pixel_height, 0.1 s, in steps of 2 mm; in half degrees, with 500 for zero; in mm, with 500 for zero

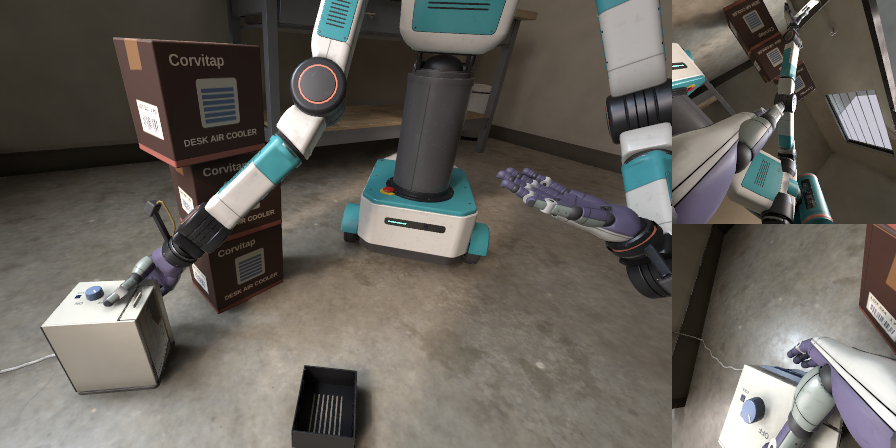R -392 430 454, -64 37 -68, -35 64 68, 93, tips 4 -17 117, 22 111 115, 4 113 119, -12 113 115, -28 109 94. L 345 118 427, -35 -93 4, 78 -32 -54, 27, tips 56 -104 74, 27 -141 92, 5 -150 97, -17 -142 92, -40 -121 80. Camera 575, 3 49 87, 100 -5 0

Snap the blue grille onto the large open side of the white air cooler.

R114294074503500499500t499495497i500505496m500505496r500505497l500504496 L580159228500500500501t500500500i500500500m500501501r500500500l500501500
